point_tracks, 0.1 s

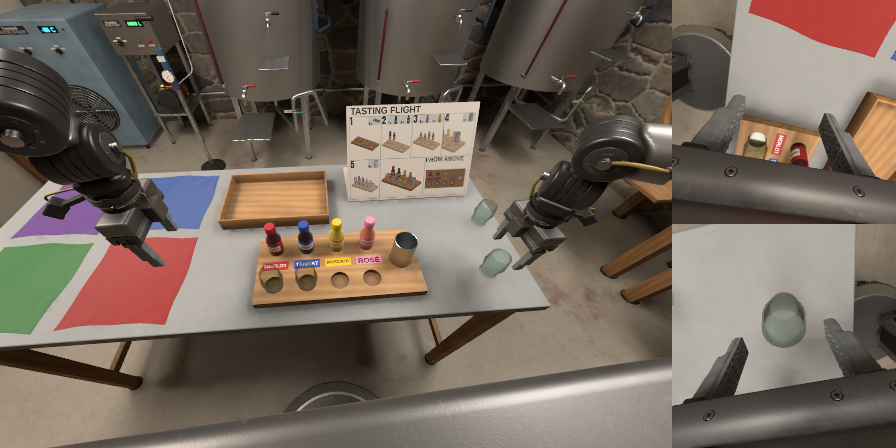R 423 63 605, 0 64 77, 11 77 -63, 78. L -344 38 494, 0 63 77, -12 -77 63, 76. Base. Camera 618, 0 -63 -77
0: (538.5, 216.8, 0.513)
1: (496.8, 233.0, 0.636)
2: (519.1, 266.4, 0.574)
10: (123.1, 199.3, 0.401)
11: (170.0, 223.3, 0.524)
12: (154.6, 262.6, 0.464)
base: (0.000, 0.000, 0.000)

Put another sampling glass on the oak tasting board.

0: (531.3, 224.4, 0.531)
1: (492.1, 238.6, 0.655)
2: (513.1, 271.6, 0.593)
10: (122.9, 199.4, 0.401)
11: (170.0, 223.3, 0.524)
12: (154.6, 262.6, 0.464)
